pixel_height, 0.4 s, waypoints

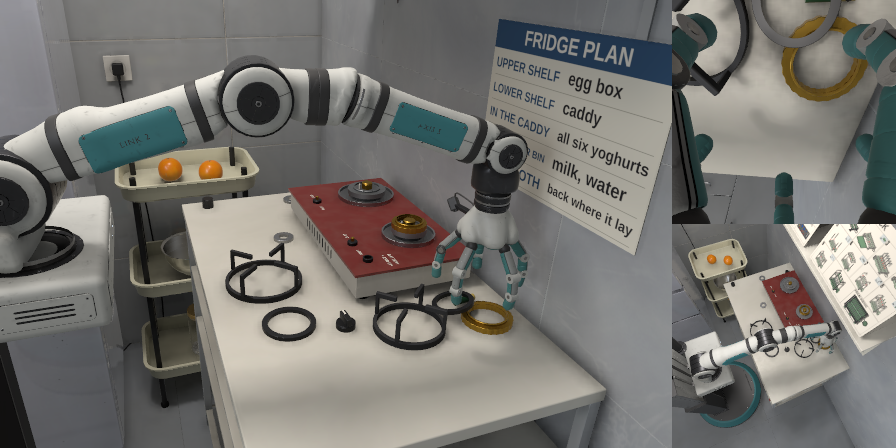R 273 519 873, 0 100 0, 89 0 -46, 136, tips 0 -81 147, 70 -23 147, 43 59 147, -43 60 147, -69 -22 147. Base. Camera 626, 1 42 91, 100 -2 0

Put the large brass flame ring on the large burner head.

R496308077500489501472t500516500i485505500m491487500r507490500l511503500 B500500500
